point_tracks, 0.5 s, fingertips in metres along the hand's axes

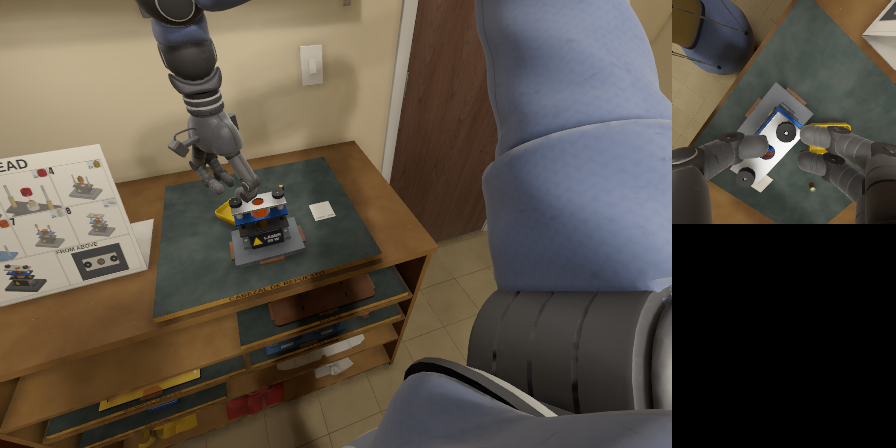R -218 -68 621, 0 71 70, -83 -39 40, 31, tips 0 -28 159, 15 26 160, -15 26 160. Base. Camera 588, 0 -71 -70
0: (215.5, 139.5, 0.536)
1: (240.4, 195.4, 0.611)
2: (224.0, 187.0, 0.631)
3 thumb: (0.000, -0.028, 0.159)
4 index: (0.015, 0.026, 0.160)
5 middle: (-0.015, 0.026, 0.160)
base: (0.000, 0.000, 0.000)

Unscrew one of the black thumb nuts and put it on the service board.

0: (216.5, 142.0, 0.541)
1: (238.9, 198.3, 0.613)
2: (226.2, 187.9, 0.638)
3 thumb: (0.000, -0.027, 0.158)
4 index: (0.015, 0.027, 0.160)
5 middle: (-0.015, 0.025, 0.159)
